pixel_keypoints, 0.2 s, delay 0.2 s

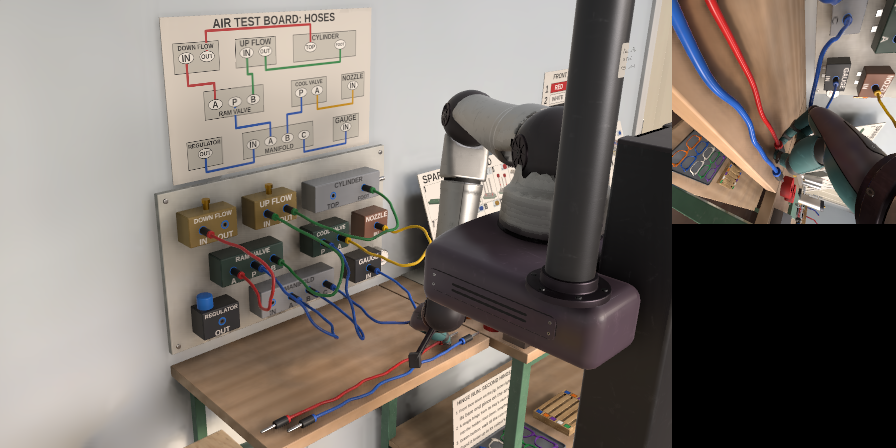R 226 244 1464, 54 50 68, -65 -26 71, 2, tips 15 35 124, 16 60 126, 6 44 66, -10 40 58, -21 40 53. Base. Camera 1604, 0 -94 -35

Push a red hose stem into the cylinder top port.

R581623496609660498603656494t501509497i501491497m500501497r499502498l500501498 B500500500
